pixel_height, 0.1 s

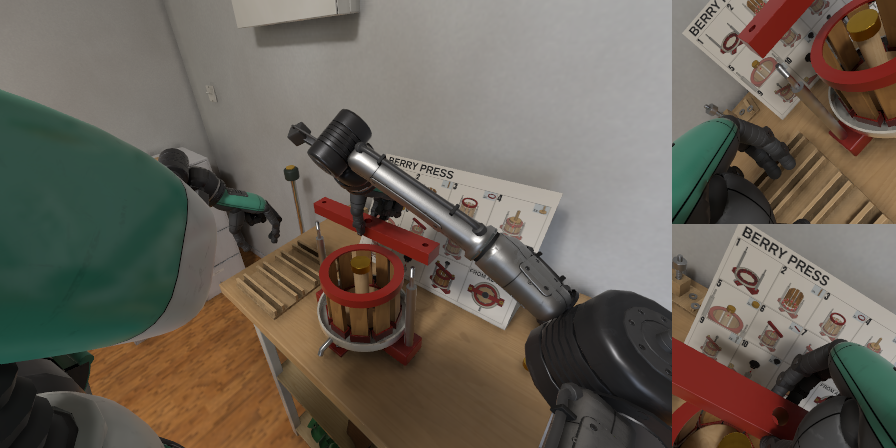R 32 310 472, -12 98 13, 71 0 71, 28, tips 15 24 124, 24 68 125, 6 68 125, -10 42 56, -22 42 51. L -204 377 538, 0 100 1, -87 0 -49, 44, tips 15 -17 124, 24 -77 126, 6 -77 125, -10 -40 65, -22 -39 59. Base. Camera 580, -5 54 84, 100 10 0

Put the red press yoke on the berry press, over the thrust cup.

R359225270500500500485t503529491i499486496m499486495r500500501l500500500 L259240203500500500501t500500500i500499500m500499500r500500500l500500500 B500500500
